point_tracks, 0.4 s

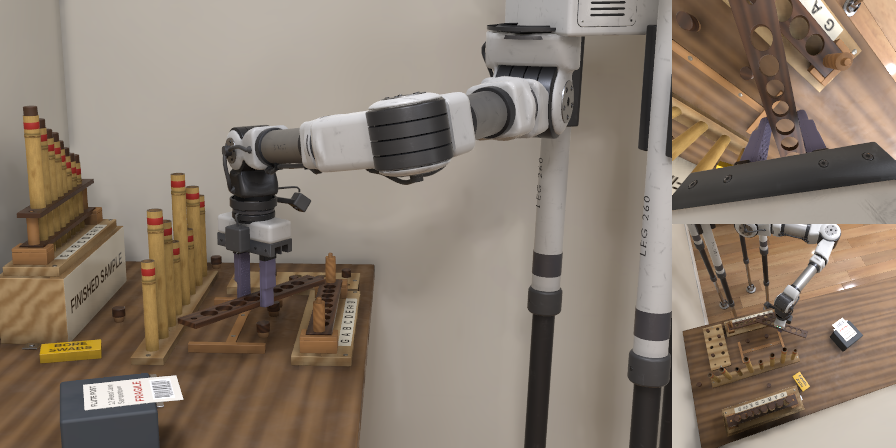R -122 107 1484, 0 97 24, 77 15 -62, 38. Base. Camera 1308, -1 -97 -24
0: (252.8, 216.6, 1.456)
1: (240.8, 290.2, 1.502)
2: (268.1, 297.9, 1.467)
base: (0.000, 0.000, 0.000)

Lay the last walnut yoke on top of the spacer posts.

0: (299.6, 189.7, 1.523)
1: (285.0, 263.1, 1.558)
2: (316.8, 265.1, 1.546)
